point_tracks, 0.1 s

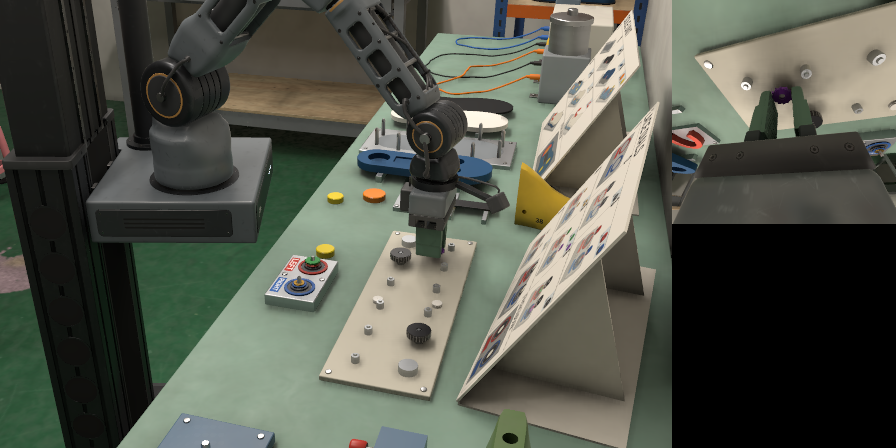R 147 31 1208, 1 89 46, -32 44 -84, 21. Base. Camera 1469, -1 -89 -46
0: (433.9, 171.8, 1.153)
1: (432.8, 236.9, 1.226)
2: (427.0, 249.2, 1.191)
base: (0.000, 0.000, 0.000)

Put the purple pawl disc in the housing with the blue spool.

0: (420.7, 158.2, 1.117)
1: (419.7, 227.7, 1.185)
2: (414.8, 237.0, 1.159)
